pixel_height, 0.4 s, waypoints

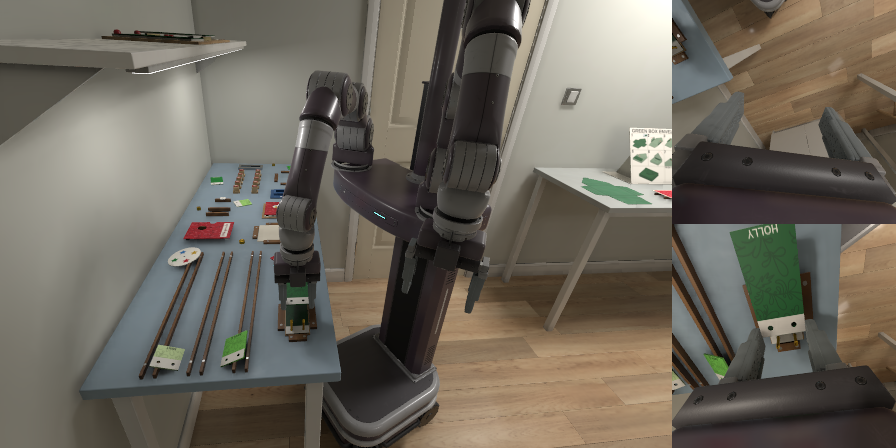R -57 522 585, 1 100 1, 99 -1 13, 51. L 194 366 447, 0 100 0, 91 0 -41, 94. Base. Camera 586, 3 48 88, 100 -6 0

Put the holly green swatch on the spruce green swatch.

R297315055499500500493 L437292219500500500500 B500500500
